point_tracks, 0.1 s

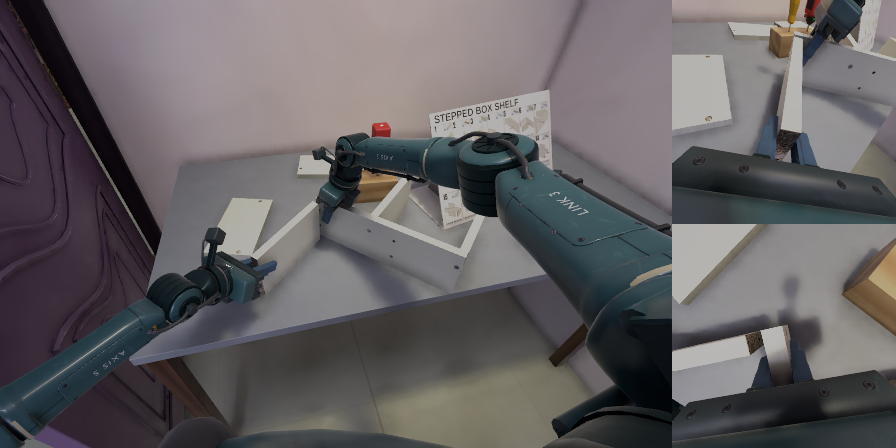R -16 -22 782, -25 60 76, 54 -56 63, 18. L -147 84 660, 47 -14 87, 84 37 -39, 18. Base. Head -22 42. Camera 580, 0 -74 -67
0: (341.4, 180.3, 0.691)
1: (324.2, 218.4, 0.770)
2: (332.6, 210.1, 0.794)
10: (220.1, 279.6, 0.556)
11: (271.9, 266.5, 0.653)
12: (258.4, 259.0, 0.668)
base: (0.000, 0.000, 0.000)
head: (-0.382, 0.733)

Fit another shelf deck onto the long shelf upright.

0: (340.7, 181.1, 0.691)
1: (325.0, 217.7, 0.774)
2: (329.4, 213.3, 0.786)
10: (223.9, 277.6, 0.562)
11: (271.6, 262.5, 0.662)
12: (264.5, 258.6, 0.670)
